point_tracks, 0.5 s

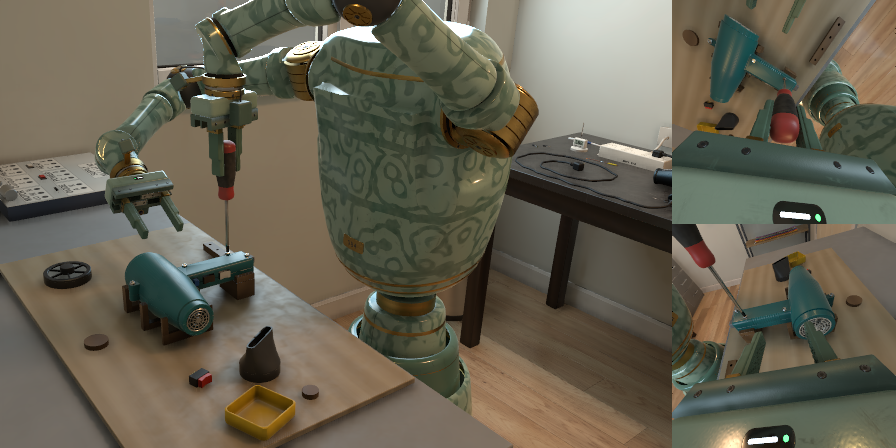R -312 5 1204, 54 68 -50, -78 19 -59, 56. L -184 -98 1136, -4 93 37, 57 -28 77, 29. Base. Camera 586, 4 -93 -37
0: (133.2, 182.2, 1.263)
1: (179.2, 221.9, 1.226)
2: (139.4, 230.2, 1.181)
10: (223.7, 93.4, 1.092)
11: (235.1, 161.9, 1.155)
12: (215.0, 168.1, 1.117)
base: (0.000, 0.000, 0.000)

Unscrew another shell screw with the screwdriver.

0: (132.9, 182.1, 1.263)
1: (179.0, 221.8, 1.226)
2: (139.2, 230.1, 1.181)
10: (224.7, 95.4, 1.095)
11: (223.1, 164.9, 1.147)
12: (228.7, 168.2, 1.131)
